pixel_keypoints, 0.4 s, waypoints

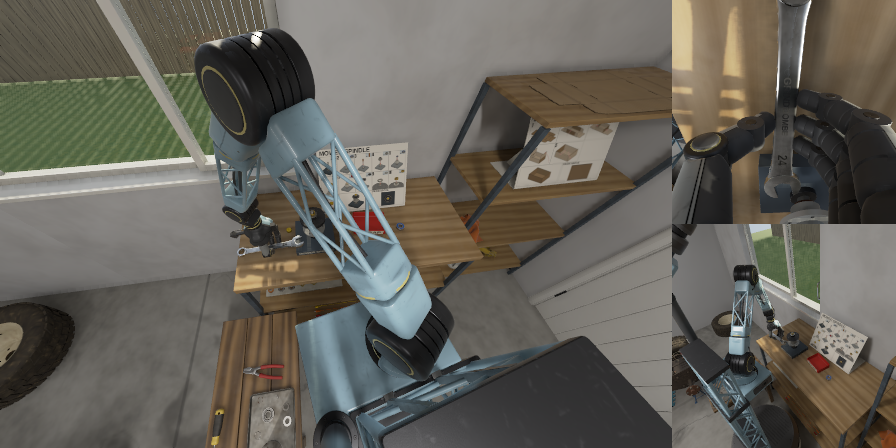R -270 92 935, 10 53 84, -16 -83 54, 19, tips 0 -21 175, 30 21 178, 0 21 177, -30 22 178. Camera 854, 0 -60 -80

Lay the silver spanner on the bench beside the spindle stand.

R425515519436540521436531513t500522490i500484494m500486495r500487495
